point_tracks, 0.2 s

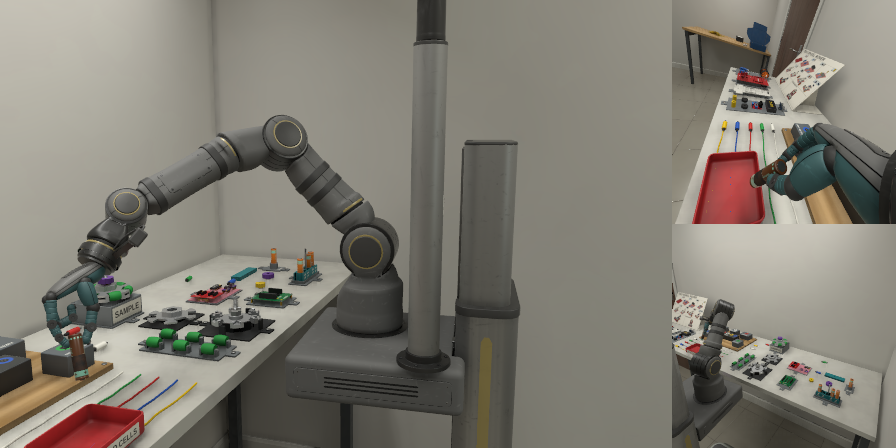R -375 166 811, 25 95 -19, -82 10 -56, 6, tips 13 26 104, 13 52 105, 6 38 53. Base. Camera 436, 0 -99 -16
0: (61.7, 257.9, 0.834)
1: (84.2, 336.3, 0.818)
2: (64.5, 340.2, 0.804)
3: (0.013, 0.026, 0.104)
4: (0.013, 0.052, 0.105)
5: (0.006, 0.038, 0.053)
base: (0.000, 0.000, 0.000)

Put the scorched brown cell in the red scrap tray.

0: (48.3, 276.8, 0.777)
1: (74.4, 360.2, 0.760)
2: (58.5, 364.2, 0.747)
3: (0.013, 0.033, 0.102)
4: (0.014, 0.045, 0.102)
